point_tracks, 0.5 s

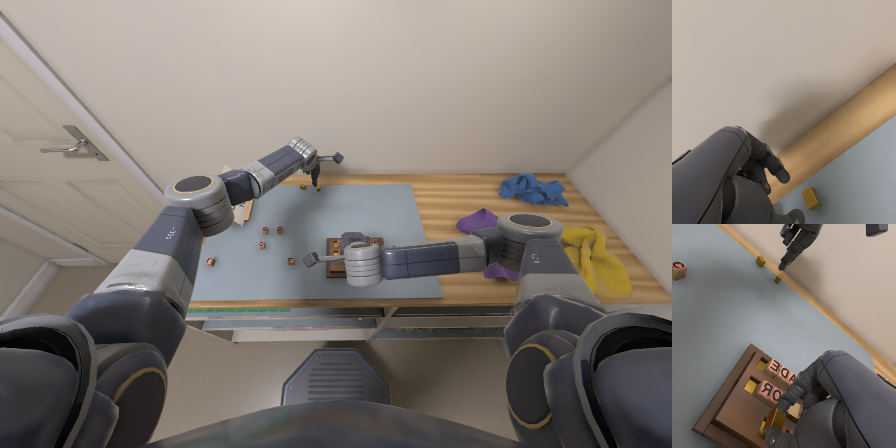R 34 100 646, 0 58 82, 0 -82 58, 7, tips 15 30 124, 16 61 125, 6 44 65, -10 41 57, -22 41 52. L -76 -168 848, 0 58 81, -3 81 -58, 16, tips 15 -25 124, 15 -69 126, 6 -43 73, -10 -40 66, -22 -39 59. Base. Head 0 54. Camera 663, 0 -58 -82
0: (349.0, 235.7, 0.547)
1: (346.9, 262.0, 0.638)
2: (346.6, 253.5, 0.653)
3: (0.015, 0.030, 0.124)
4: (0.016, 0.061, 0.125)
5: (0.006, 0.044, 0.065)
6: (-0.010, 0.041, 0.057)
7: (-0.022, 0.041, 0.052)
10: (312.3, 152.0, 0.750)
11: (314.5, 182.0, 0.837)
12: (315.3, 175.3, 0.858)
13: (0.015, -0.025, 0.124)
14: (0.015, -0.069, 0.126)
15: (0.006, -0.043, 0.073)
16: (-0.010, -0.040, 0.066)
17: (-0.022, -0.039, 0.059)
base: (0.000, 0.000, 0.000)
head: (-0.001, 0.951)

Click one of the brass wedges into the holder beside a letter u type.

0: (349.3, 238.9, 0.556)
1: (347.1, 263.0, 0.649)
2: (346.9, 256.7, 0.661)
3: (0.016, 0.042, 0.121)
4: (0.017, 0.050, 0.122)
5: (0.006, 0.045, 0.063)
6: (-0.010, 0.043, 0.056)
10: (312.3, 152.0, 0.750)
11: (314.5, 181.9, 0.838)
12: (315.4, 175.3, 0.858)
13: (0.015, -0.026, 0.124)
14: (0.014, -0.068, 0.125)
15: (0.006, -0.043, 0.074)
17: (-0.022, -0.039, 0.060)
head: (-0.002, 0.950)
